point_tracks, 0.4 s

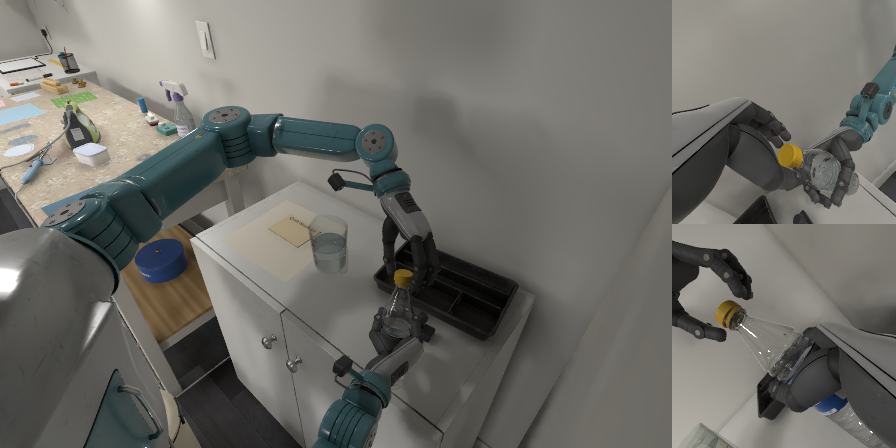R 101 162 692, -10 -59 80, 99 -9 6, 9, tips 15 33 121, 20 63 122, 4 51 122. L 113 85 622, -2 95 32, -55 -28 78, 42, tips 15 -18 124, 21 -75 125, 4 -75 126. Camera 655, -3 -80 -60
0: (406.3, 369.2, 0.595)
1: (382.0, 311.5, 0.691)
2: (397.2, 310.0, 0.693)
3: (0.015, 0.033, 0.121)
4: (0.020, 0.063, 0.122)
5: (0.004, 0.051, 0.122)
10: (409.0, 204.6, 0.583)
11: (390.3, 267.1, 0.646)
12: (416.4, 281.6, 0.597)
13: (0.015, -0.018, 0.124)
14: (0.021, -0.075, 0.125)
15: (0.004, -0.075, 0.126)

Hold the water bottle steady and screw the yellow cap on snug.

0: (406.4, 369.7, 0.596)
1: (384.3, 311.6, 0.691)
2: (395.2, 310.5, 0.693)
3: (0.015, 0.048, 0.117)
4: (0.021, 0.056, 0.121)
5: (0.004, 0.050, 0.122)
10: (409.2, 204.6, 0.583)
11: (392.6, 268.3, 0.642)
12: (414.1, 280.3, 0.602)
13: (0.015, -0.024, 0.124)
14: (0.021, -0.070, 0.125)
15: (0.004, -0.069, 0.126)
